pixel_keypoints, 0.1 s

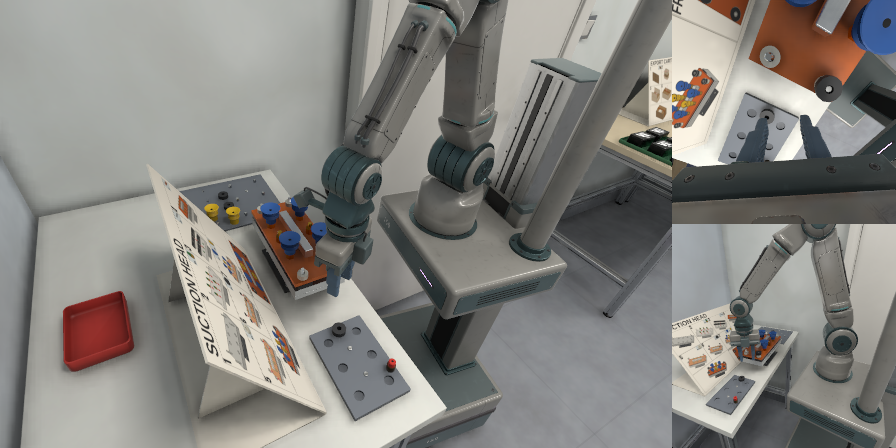R 7 103 687, -7 77 63, 49 -52 70, 37. Base. Camera 621, 7 -77 -63

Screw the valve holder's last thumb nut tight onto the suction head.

R509534495502625492504589499 B500500500
